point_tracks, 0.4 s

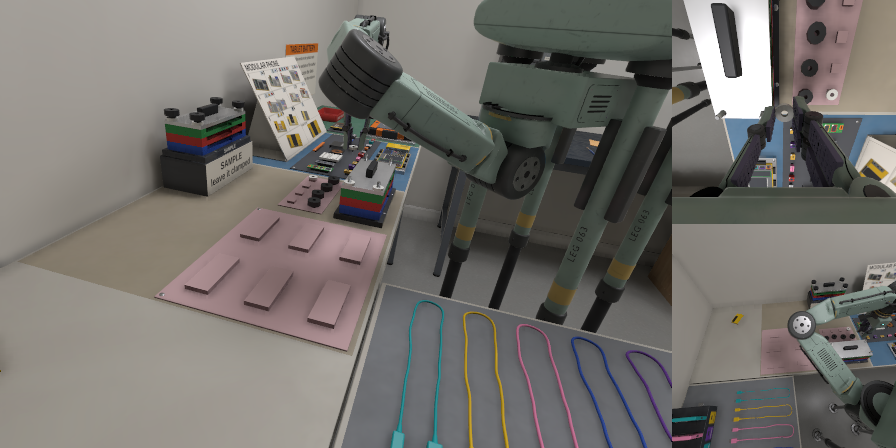R 47 -207 958, -10 88 46, -96 -21 19, 22. Base. Camera 381, 9 -88 -46
0: (360.1, 91.0, 0.903)
1: (361.7, 142.0, 0.955)
2: (345.7, 139.2, 0.962)
base: (0.000, 0.000, 0.000)

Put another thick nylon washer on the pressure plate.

0: (374.0, 94.8, 0.913)
1: (374.7, 145.0, 0.965)
2: (360.1, 142.6, 0.972)
